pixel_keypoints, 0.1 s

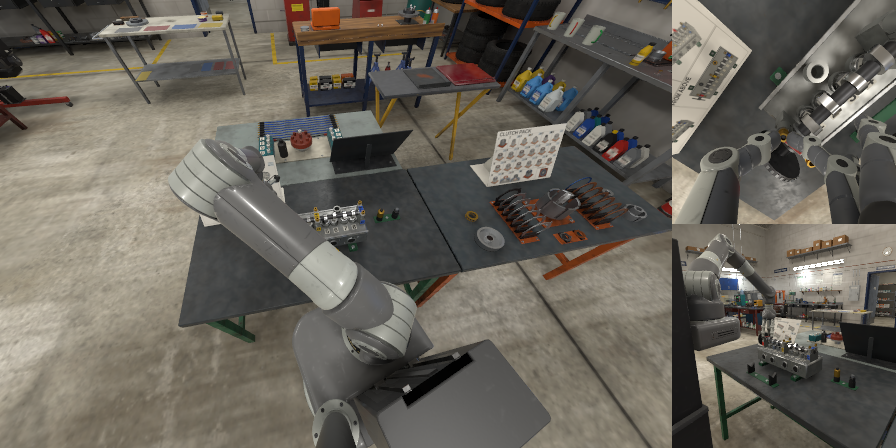R -285 -40 952, 0 57 82, 78 52 -36, 7, tips 0 -16 175, 30 100 175, 0 13 178, -30 97 176. Base. Head -26 55. Camera 960, 0 -58 -82

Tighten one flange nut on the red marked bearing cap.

R425456501429481503435488498t500497500i500500500m500503500r500500500 B500500500 E501500
